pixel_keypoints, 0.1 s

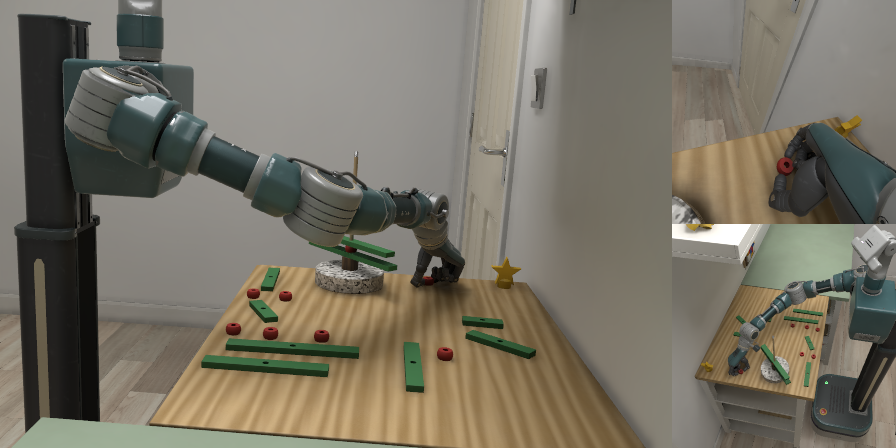R 192 130 1427, -22 90 39, 75 -9 65, 14, tips 18 26 107, 17 67 108, 6 44 74, -10 40 66, -22 39 60. Base. Camera 409, 5 -98 -21

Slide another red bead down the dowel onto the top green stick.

R606516500586593502594590499t500502500i501495500m500500500r500501499l500500500 B500500500
